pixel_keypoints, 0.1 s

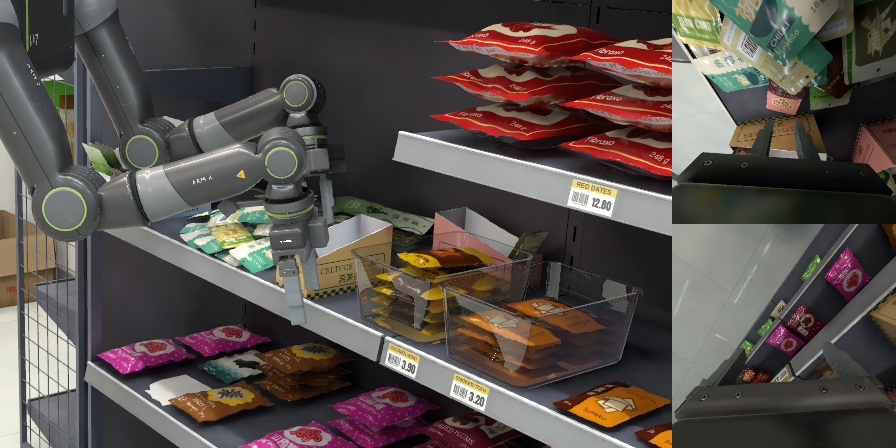R -43 103 1569, 14 94 32, 13 -34 93, 110. L -32 -9 1883, 12 99 -2, 92 -10 38, 30. Camera 1287, 5 -97 -25

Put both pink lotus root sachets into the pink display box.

R455489500 L472388501505489505455497496
